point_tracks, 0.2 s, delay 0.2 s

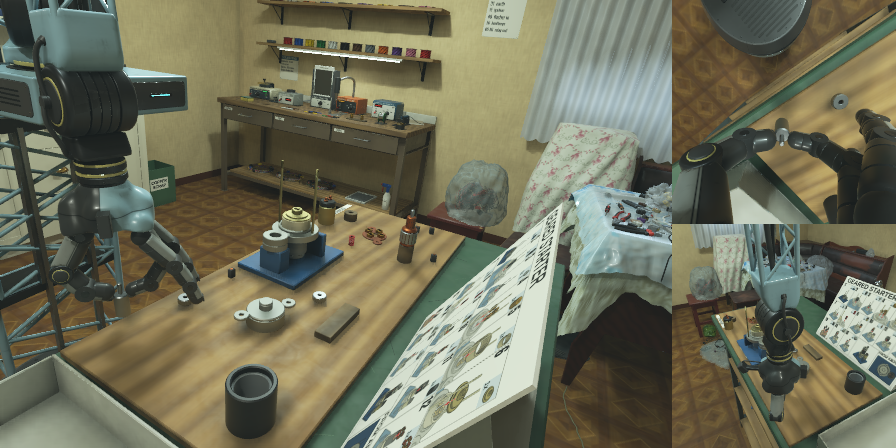R -316 104 606, -6 92 39, 92 -10 38, 13, tips 0 -22 158, 30 101 173, 0 15 160, -30 101 173. Base. Camera 426, 10 -92 -38
0: (109.2, 218.5, 0.559)
1: (109.1, 295.1, 0.600)
2: (134.0, 291.4, 0.612)
3: (0.000, -0.022, 0.158)
4: (0.030, 0.101, 0.173)
5: (0.000, 0.015, 0.160)
6: (-0.030, 0.101, 0.173)
base: (0.000, 0.000, 0.000)

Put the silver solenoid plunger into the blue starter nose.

0: (166.5, 169.5, 0.592)
1: (167.2, 244.5, 0.636)
2: (180.6, 244.5, 0.639)
3: (0.000, -0.017, 0.156)
4: (0.030, 0.096, 0.176)
5: (0.000, 0.008, 0.157)
6: (-0.030, 0.096, 0.175)
